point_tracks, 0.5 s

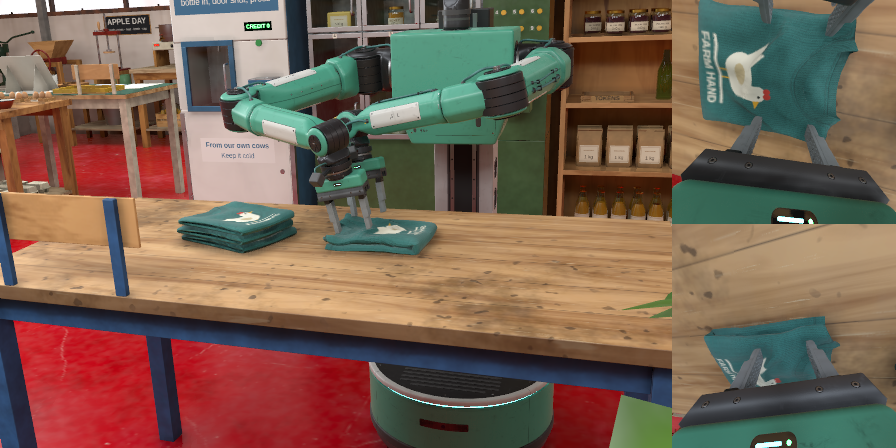R 38 2 1648, 26 92 30, -92 14 37, 64. L 79 -36 1772, 18 98 9, -92 13 38, 64. Base. Camera 532, -5 -96 -29
0: (338.1, 174.5, 1.612)
1: (369.2, 221.4, 1.632)
2: (334.8, 226.6, 1.663)
10: (358.7, 159.8, 1.760)
11: (351.3, 210.6, 1.788)
12: (383.5, 205.9, 1.756)
base: (0.000, 0.000, 0.000)

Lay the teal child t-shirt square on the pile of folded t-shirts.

0: (331.0, 177.7, 1.620)
1: (359.3, 226.3, 1.638)
2: (324.8, 229.7, 1.668)
10: (352.8, 162.4, 1.769)
11: (343.7, 212.4, 1.800)
12: (375.7, 209.2, 1.769)
